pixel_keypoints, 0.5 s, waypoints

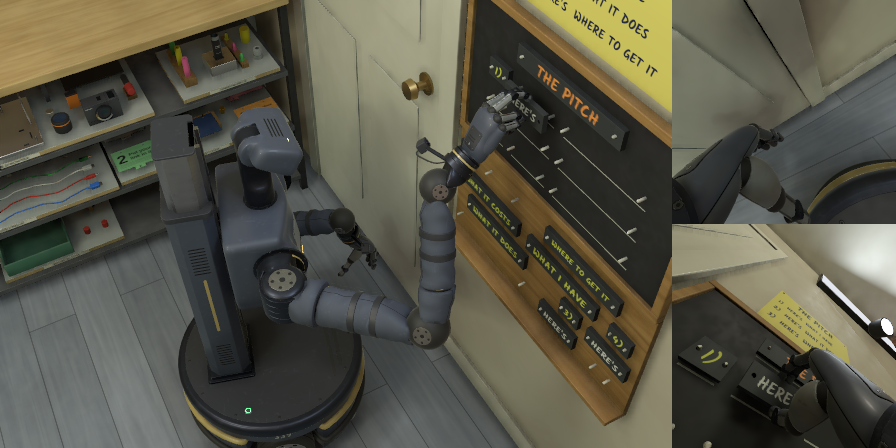R 359 -225 1574, 89 -37 26, -7 -67 -74, 38, tips 15 20 124, 23 73 125, 6 73 125, -10 43 56, -22 42 51. L 64 134 2422, -24 78 58, -81 17 -56, 96, tips 15 12 123, 21 -106 124, 4 -106 125, -13 -107 122, -28 -104 102. Base. Camera 2207, -6 -68 -73

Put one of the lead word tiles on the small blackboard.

R635354502687336499688310506t502529491i498484496m499485495r500500500l500500500 L531519500 B500500500
